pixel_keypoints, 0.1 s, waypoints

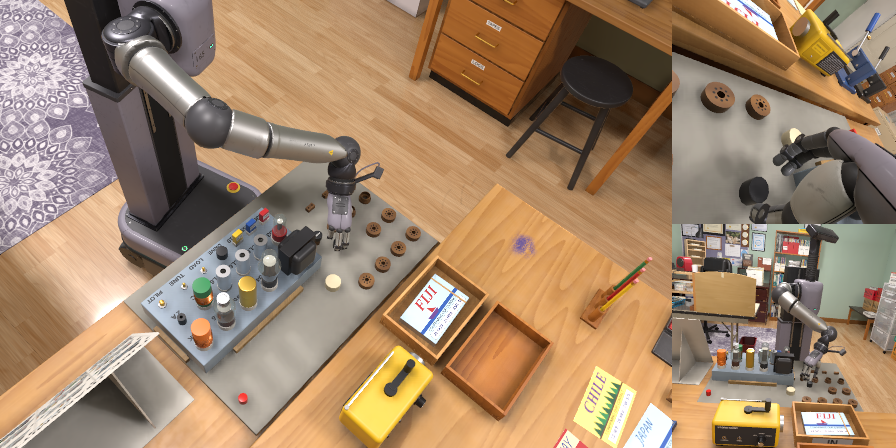R 9 27 1237, -11 55 83, -1 83 -56, 39, tips 12 14 104, 20 65 105, 6 66 106, -8 34 56. Base. Camera 1089, 11 -56 -82

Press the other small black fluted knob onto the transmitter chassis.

R509478513502508510502536514t500505500i499496499m500496500r500500500 B500501500
